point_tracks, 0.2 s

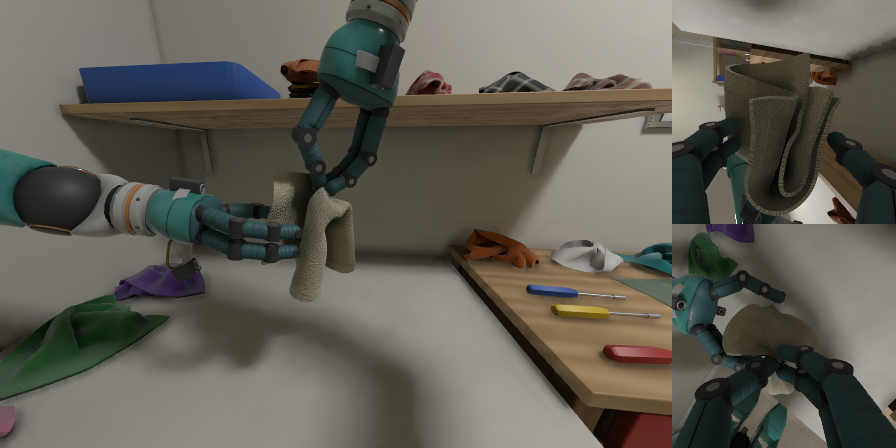R -7 -52 268, -30 88 36, 82 5 57, 0, tips 0 -13 144, 12 1 145, -12 -1 145. L -63 3 290, 97 12 21, -17 -29 94, 90, tips 0 54 146, 12 -53 147, -12 -53 147. Base. Head 3 17. Camera 1084, 0 -96 -30
0: (363.2, 65.2, 0.225)
1: (321.7, 177.9, 0.263)
2: (335.7, 180.5, 0.274)
3: (0.000, -0.013, 0.144)
4: (0.012, 0.001, 0.145)
5: (-0.012, -0.001, 0.145)
10: (183.6, 213.6, 0.266)
11: (287.8, 214.8, 0.342)
12: (284.4, 240.8, 0.239)
13: (0.000, 0.054, 0.146)
14: (0.012, -0.053, 0.147)
15: (-0.012, -0.053, 0.147)
base: (0.000, 0.000, 0.000)
head: (0.052, 0.300)

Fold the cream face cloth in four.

0: (363.2, 65.1, 0.225)
1: (321.7, 177.8, 0.263)
2: (335.7, 180.4, 0.274)
3: (0.000, 0.016, 0.126)
4: (0.012, -0.021, 0.131)
5: (-0.012, -0.022, 0.131)
10: (176.9, 213.0, 0.264)
11: (283.0, 214.3, 0.341)
12: (277.5, 240.4, 0.237)
13: (0.000, 0.055, 0.146)
head: (0.054, 0.301)
